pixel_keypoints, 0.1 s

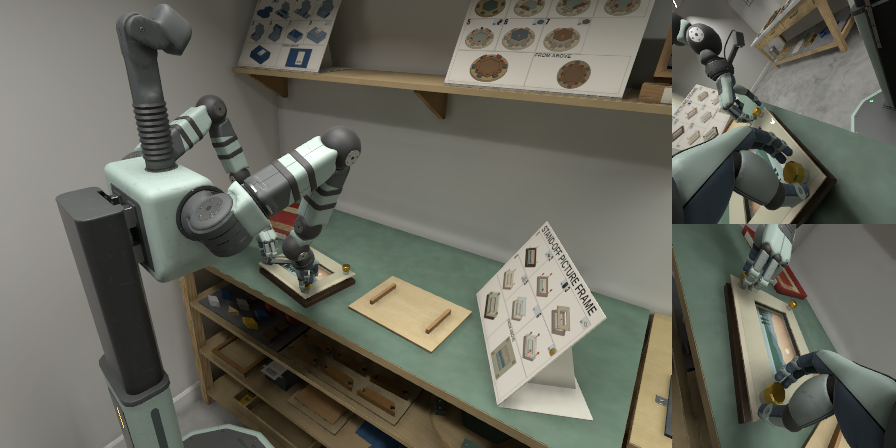R -88 176 1224, 1 90 43, 25 -42 87, 33, tips 15 17 105, 20 62 105, 5 63 106, -8 34 53. L -228 104 1371, 0 89 45, -59 -36 72, 37, tips 12 -14 105, 20 -63 105, 5 -64 105, -8 -34 55. Base. Camera 1617, -1 -90 -43

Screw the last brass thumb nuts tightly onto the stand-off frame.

R467534500467596497471579504t499498500i500502500m500502500r500500502 L427497501425541499435550502t500500500i500500500m500501500r500500500 B500500500
